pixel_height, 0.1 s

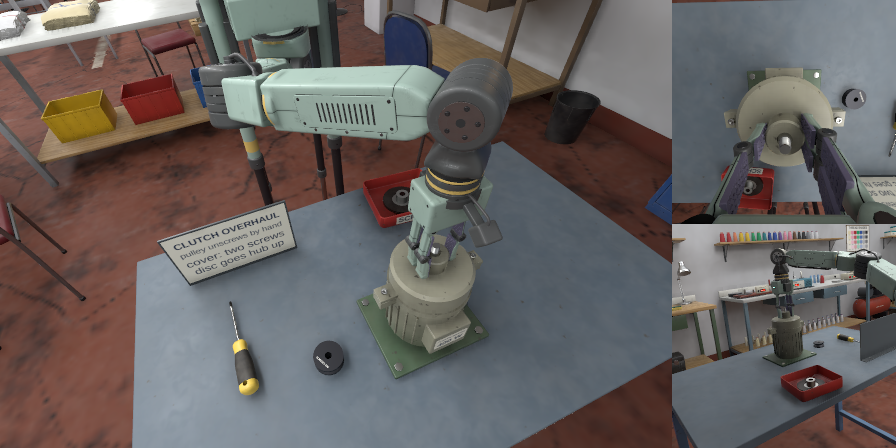R 120 417 305, 0 100 0, -94 0 -35, 42. Base. Camera 628, -6 74 67, 100 8 0

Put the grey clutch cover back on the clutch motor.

R434254210500500500513
